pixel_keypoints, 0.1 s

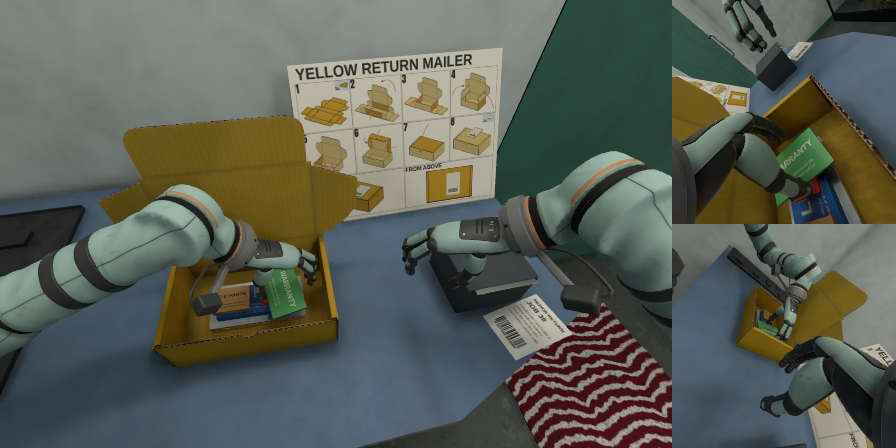R 131 68 419, -13 63 76, -93 -35 13, 45, tips 12 11 104, 17 68 106, 4 68 105. L -79 99 497, 0 67 74, -91 30 -27, 64, tips 12 -1 104, 18 -77 105, 3 -77 105. Base. Head 0 35. Camera 1285, 0 -67 -74

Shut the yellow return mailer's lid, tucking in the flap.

R638487500617586501574561500t500501500i500500500m500500500 L436514481420602483474572486t500500500i500500500m500500500 B500500500
